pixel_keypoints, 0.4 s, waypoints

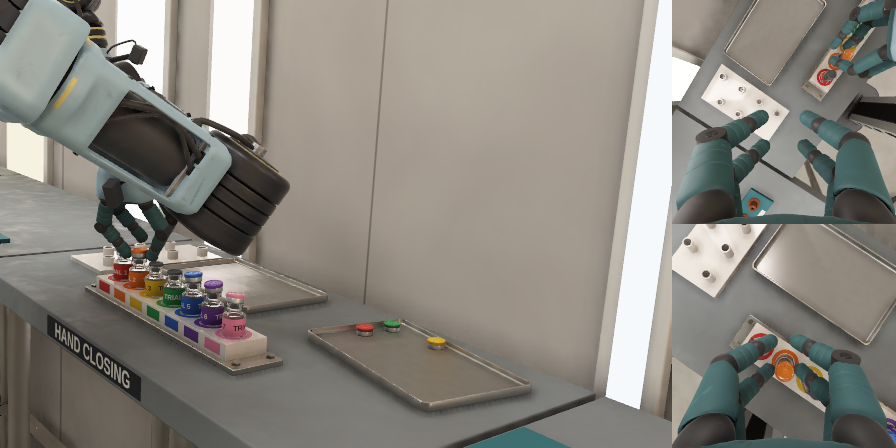R -258 25 1127, 5 82 58, 96 11 -25, 12, tips 19 -14 131, 19 14 131, -19 19 131, -19 -18 131. L -342 -125 1248, 18 98 10, -26 15 -95, 31, tips 19 24 131, 19 -24 131, -19 -24 131, -19 24 131. Base. Camera 332, 7 -98 -18

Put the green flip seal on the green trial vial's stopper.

R292414501294524502325530499t500493500i500507500m500501500r500498500 L255255500264375502280372498t500500500i500500500m500500500r500500500 B500500500
